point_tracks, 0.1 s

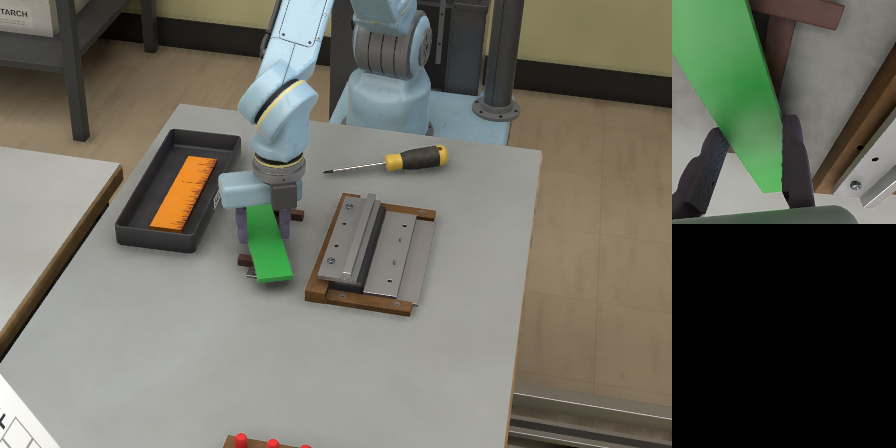R -75 6 1509, -2 82 57, 98 -11 19, 45. Camera 903, 3 -82 -57
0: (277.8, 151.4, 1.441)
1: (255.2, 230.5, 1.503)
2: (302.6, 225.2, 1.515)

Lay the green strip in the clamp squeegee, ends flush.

0: (281.7, 129.2, 1.422)
1: (260.3, 210.1, 1.484)
2: (304.0, 205.7, 1.495)
